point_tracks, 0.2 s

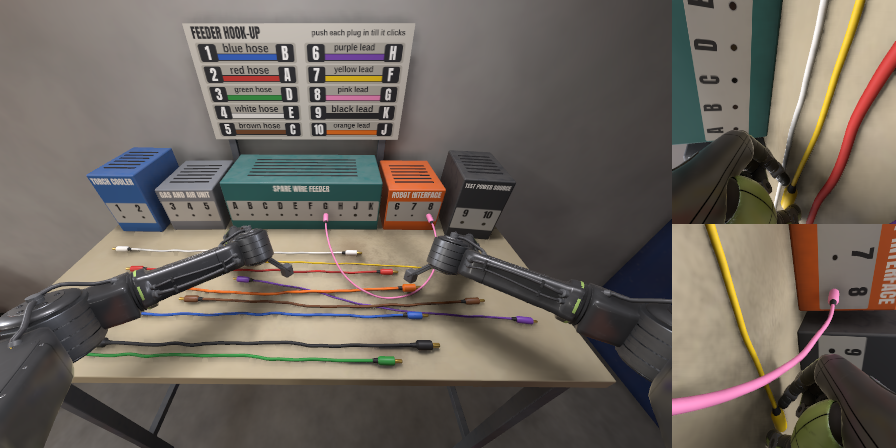R 352 114 669, 71 57 42, 5 -63 78, 12, tips 14 27 124, 15 67 125, 6 43 74, -10 40 66, -21 39 59. L -288 94 696, -70 53 47, -5 63 -78, 11, tips 14 -29 123, 15 -65 125, 6 -43 73, -10 -40 65, -21 -39 59. Base. Camera 515, 0 -79 -62
0: (444.2, 241.8, 0.619)
1: (470.5, 270.9, 0.656)
2: (466.0, 261.6, 0.681)
3: (0.014, 0.027, 0.124)
4: (0.015, 0.067, 0.125)
5: (0.006, 0.043, 0.074)
6: (-0.010, 0.040, 0.066)
7: (-0.021, 0.039, 0.059)
10: (254.6, 235.0, 0.639)
11: (228.4, 261.1, 0.684)
12: (232.5, 253.0, 0.708)
13: (0.014, -0.029, 0.123)
14: (0.015, -0.065, 0.125)
15: (0.006, -0.043, 0.073)
16: (-0.010, -0.040, 0.065)
17: (-0.021, -0.039, 0.059)
base: (0.000, 0.000, 0.000)

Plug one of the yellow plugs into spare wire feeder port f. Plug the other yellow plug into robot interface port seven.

0: (444.2, 242.2, 0.620)
1: (469.5, 269.5, 0.662)
2: (466.8, 263.8, 0.677)
3: (0.016, 0.039, 0.121)
4: (0.017, 0.055, 0.123)
5: (0.006, 0.043, 0.071)
6: (-0.010, 0.040, 0.063)
7: (-0.021, 0.039, 0.057)
10: (254.6, 235.8, 0.641)
11: (229.1, 260.6, 0.690)
12: (231.9, 255.3, 0.705)
13: (0.016, -0.039, 0.122)
14: (0.017, -0.054, 0.122)
15: (0.006, -0.043, 0.071)
16: (-0.010, -0.040, 0.063)
17: (-0.021, -0.039, 0.056)
